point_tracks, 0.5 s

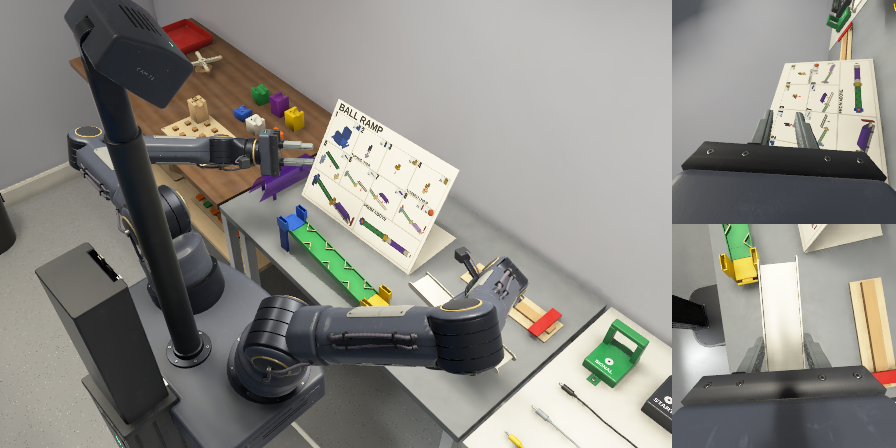R 258 191 1354, -25 39 89, 81 -42 41, 53. L -69 -175 1558, 100 5 -9, 0 87 50, 30. Base. Camera 2015, -1 -71 -70
0: (477.9, 294.8, 1.248)
1: (440.7, 318.5, 1.339)
2: (465.3, 302.5, 1.369)
10: (260.4, 151.4, 1.568)
11: (307.6, 162.6, 1.571)
12: (307.2, 144.1, 1.545)
base: (0.000, 0.000, 0.000)

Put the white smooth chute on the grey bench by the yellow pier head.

0: (465.0, 302.7, 1.253)
1: (429.4, 325.0, 1.345)
2: (449.9, 310.2, 1.373)
10: (261.4, 151.4, 1.569)
11: (308.6, 162.7, 1.571)
12: (308.3, 144.2, 1.546)
base: (0.001, 0.000, 0.000)
